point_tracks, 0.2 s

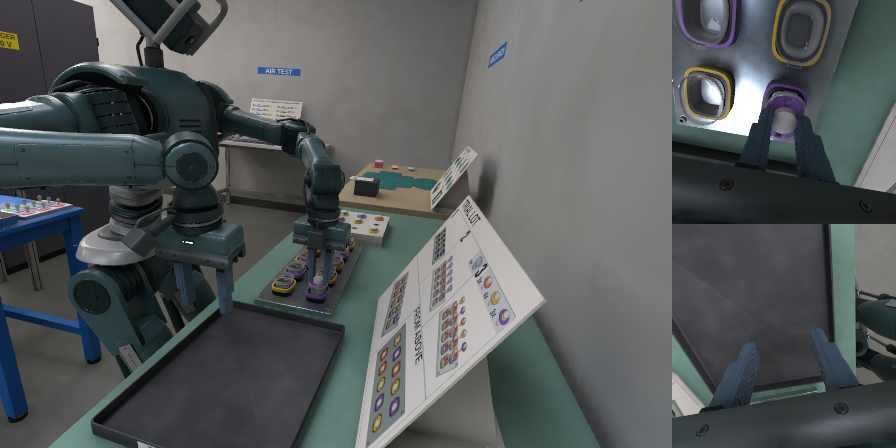R -189 111 528, -5 91 41, -97 -14 21, 50. L -36 111 773, -8 95 31, 96 15 -23, 22. Base. Camera 414, 7 -95 -31
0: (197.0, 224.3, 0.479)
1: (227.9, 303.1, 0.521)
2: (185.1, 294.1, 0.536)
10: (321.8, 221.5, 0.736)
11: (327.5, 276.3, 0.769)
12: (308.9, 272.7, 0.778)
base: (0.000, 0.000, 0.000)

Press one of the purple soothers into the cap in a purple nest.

0: (196.8, 224.0, 0.479)
1: (227.7, 302.7, 0.521)
2: (184.9, 293.8, 0.536)
10: (321.7, 220.7, 0.736)
11: (325.3, 275.1, 0.769)
12: (311.0, 272.4, 0.777)
